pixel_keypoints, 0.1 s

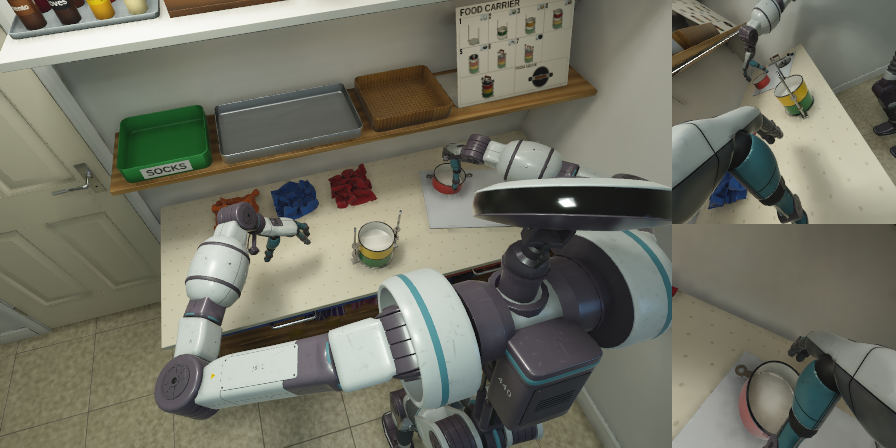R 458 -211 1552, 3 59 80, -2 -80 60, 119, tips 22 -28 144, 30 143 145, 6 144 146. L -161 80 1280, 2 58 81, -86 42 -28, 119, tips 21 14 152, 30 -130 154, 6 -130 154. Base. Camera 2036, -2 -58 -81

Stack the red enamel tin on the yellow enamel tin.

R618392510615444510608406509t500500500m500500500 L446503500i500500500m500500500
